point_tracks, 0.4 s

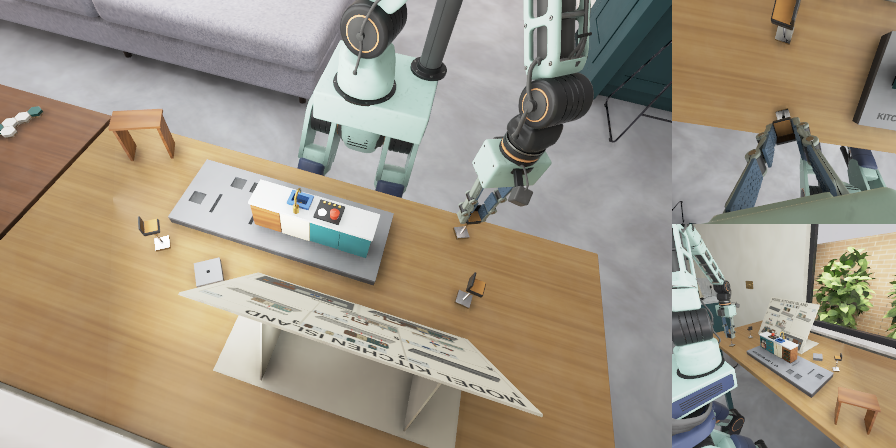R 281 -23 736, -7 52 85, -99 7 -12, 29. Base. Camera 679, 6 -53 -85
0: (500.4, 174.1, 0.634)
1: (484.8, 210.9, 0.739)
2: (462.0, 212.5, 0.733)
base: (0.000, 0.000, 0.000)

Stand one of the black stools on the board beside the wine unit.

0: (498.1, 162.4, 0.604)
1: (481.1, 202.6, 0.708)
2: (459.5, 204.1, 0.703)
